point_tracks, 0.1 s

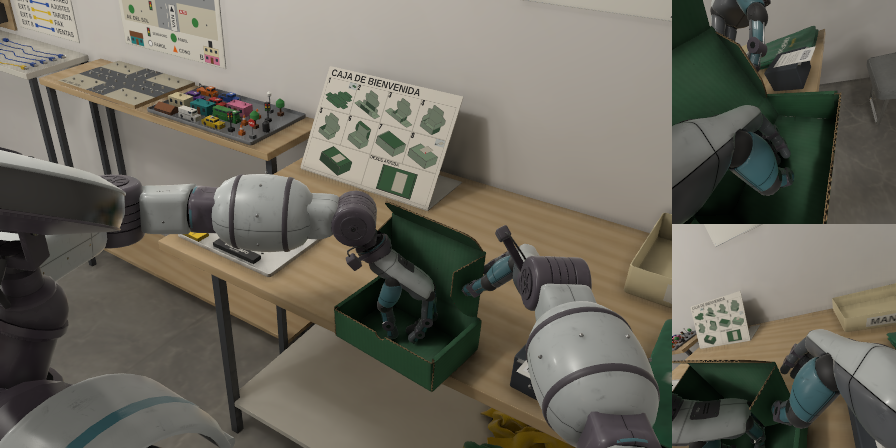R 264 103 1242, -56 34 76, 68 -35 65, 51, tips 20 26 152, 30 96 154, 6 99 153. L 131 208 1329, -8 90 43, -100 -8 -2, 17, tips 22 -39 153, 30 -78 155, 6 -75 153. Base. Camera 898, -1 -85 -52
0: (531.4, 260.2, 1.151)
1: (469.5, 287.7, 1.220)
2: (490.4, 272.0, 1.265)
3: (0.020, 0.026, 0.152)
4: (0.030, 0.096, 0.154)
5: (0.006, 0.099, 0.153)
10: (410.4, 276.4, 1.277)
11: (393.0, 329.2, 1.328)
12: (411.8, 330.7, 1.329)
13: (0.022, -0.039, 0.153)
14: (0.030, -0.078, 0.155)
15: (0.006, -0.075, 0.153)
base: (0.000, 0.000, 0.000)

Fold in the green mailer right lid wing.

0: (520.1, 256.6, 1.165)
1: (463.6, 280.9, 1.242)
2: (476.6, 271.5, 1.270)
3: (0.023, 0.043, 0.149)
4: (0.030, 0.083, 0.153)
5: (0.006, 0.090, 0.153)
10: (410.7, 279.9, 1.284)
11: (390.2, 332.3, 1.334)
12: (414.3, 334.4, 1.335)
14: (0.030, -0.082, 0.156)
15: (0.005, -0.091, 0.159)
